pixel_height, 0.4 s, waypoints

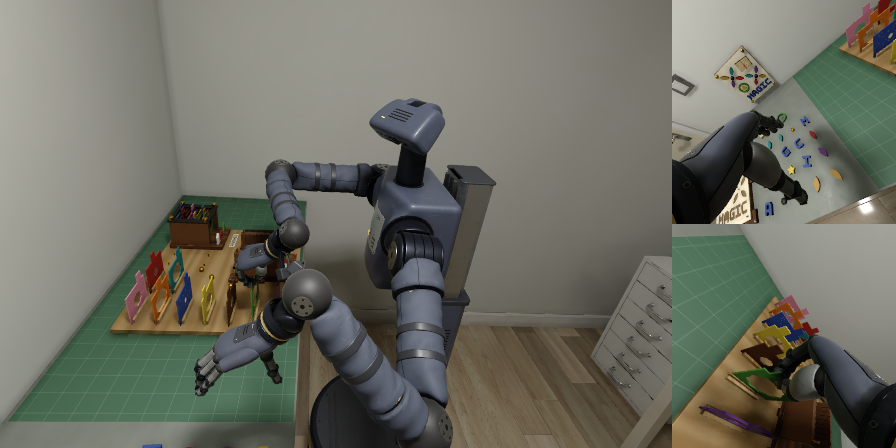R -183 627 827, -6 94 34, -100 -4 -6, 0, tips 15 41 124, 24 54 125, 7 54 125, -10 40 60, -21 39 54. L -121 538 441, 0 100 0, 100 0 4, 96, tips 15 12 123, 21 -106 124, 4 -106 125, -13 -107 122, -28 -104 102. Base. Camera 784, 3 46 89, 100 -7 0

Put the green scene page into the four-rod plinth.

R257249221500500500500t502515494i499493497m499493496r500502497l500501498 L241376246 B500500500
